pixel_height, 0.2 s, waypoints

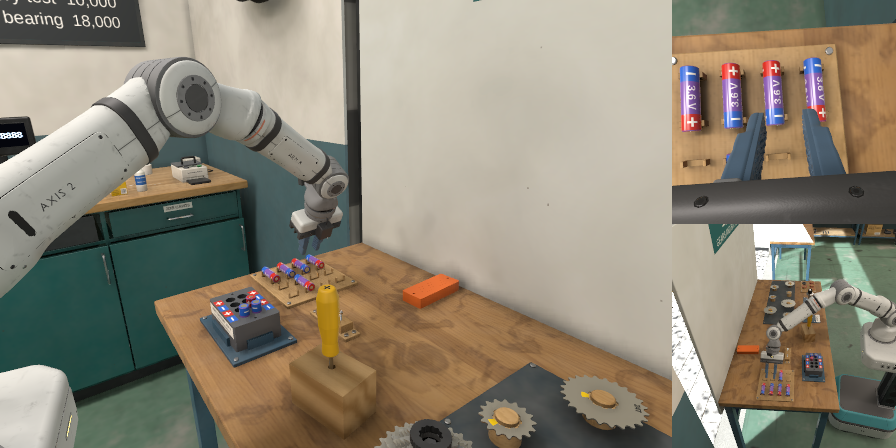R -77 364 945, -24 86 46, 82 -7 56, 28. Camera 446, -1 31 95, 100 3 0

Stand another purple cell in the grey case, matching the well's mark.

R315249061517499520500
